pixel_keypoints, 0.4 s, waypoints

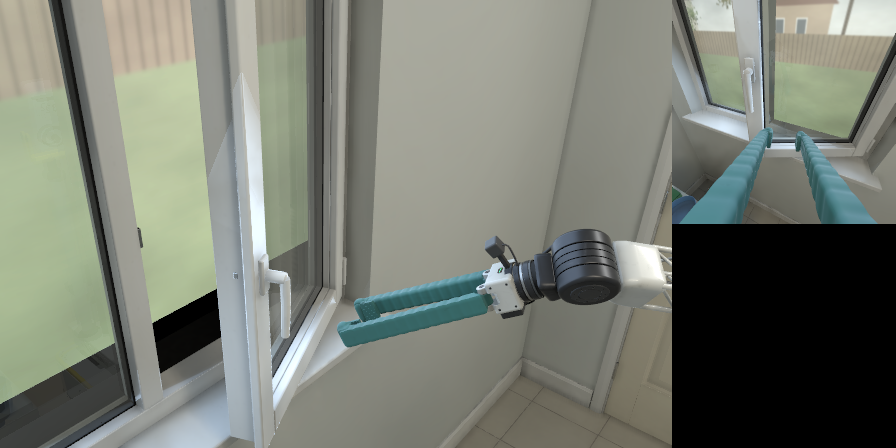R 46 180 1155, -81 28 51, 39 -39 83, 60. Camera 2035, 1 -88 -47

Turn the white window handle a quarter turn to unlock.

R558646418481664398496623405
